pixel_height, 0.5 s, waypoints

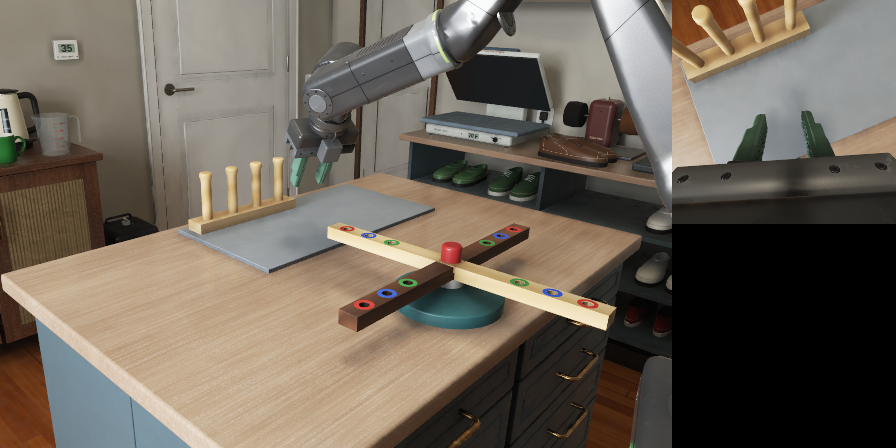R -42 272 1018, -25 85 46, 88 0 48, 38. Base. Camera 397, 1 33 94, 100 -3 0

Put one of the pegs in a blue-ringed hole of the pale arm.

R259167112501494501500
